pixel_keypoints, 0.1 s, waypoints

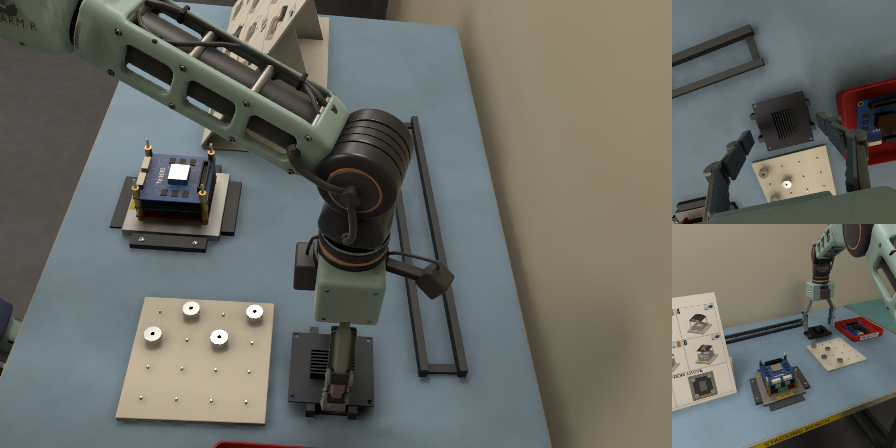R -1 142 721, -9 68 73, -2 73 -68, 106. Base. Camera 675, 9 -68 -73

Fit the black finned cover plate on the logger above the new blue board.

R506614529497639524495783527 B500500500
